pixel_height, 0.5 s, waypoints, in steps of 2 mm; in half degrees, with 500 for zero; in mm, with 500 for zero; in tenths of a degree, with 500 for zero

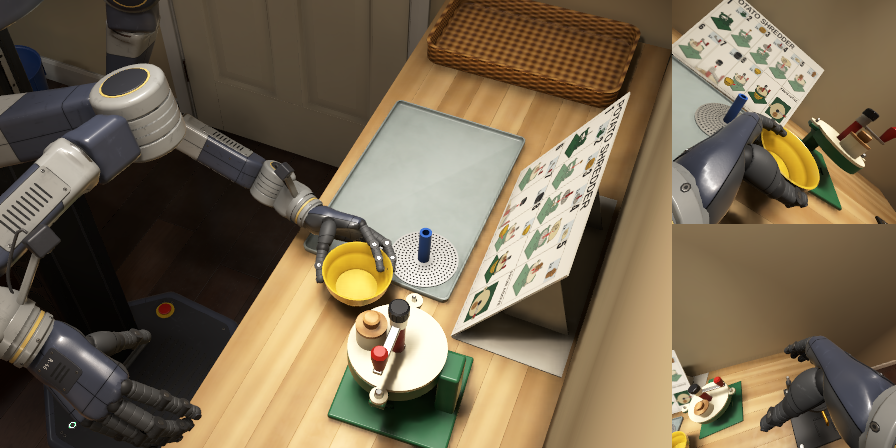R -209 777 433, 56 74 36, 55 0 -84, 96, tips 15 -12 123, 21 106 124, 4 106 125, -13 107 122, -28 104 102. L 0 1112 816, 17 22 -96, -98 8 -16, 96, tips 15 12 122, 21 -90 127, 3 -110 124, -13 -104 122, -27 -97 106. Base. Camera 1997, -2 77 64, 100 3 0

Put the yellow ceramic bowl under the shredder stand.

R163374610 L354306440500507500490t500501499i500495498m501510501r500501500l500500501 B500500500
